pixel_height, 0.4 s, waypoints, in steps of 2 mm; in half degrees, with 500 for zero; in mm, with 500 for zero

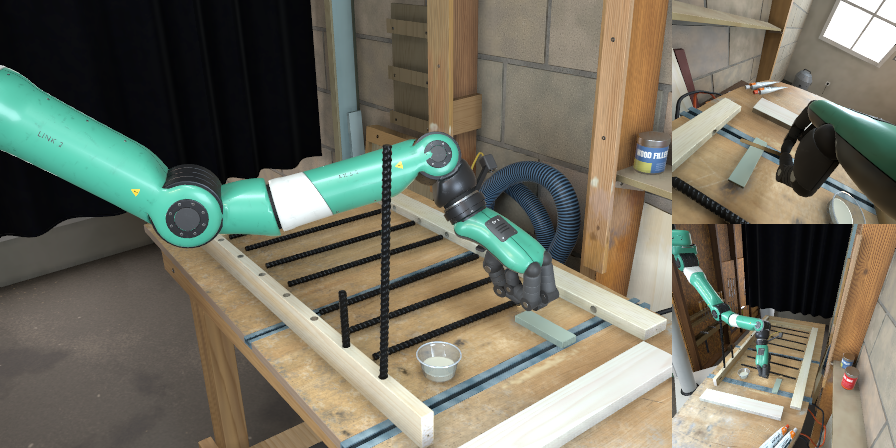R 251 562 911, 16 98 9, 57 -2 -82, 0, tips 24 46 134, 28 65 136, 9 55 81. Camera 1513, -3 41 91, 100 7 0

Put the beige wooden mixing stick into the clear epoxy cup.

R470303497468489537500t501505498i500497499m500500500
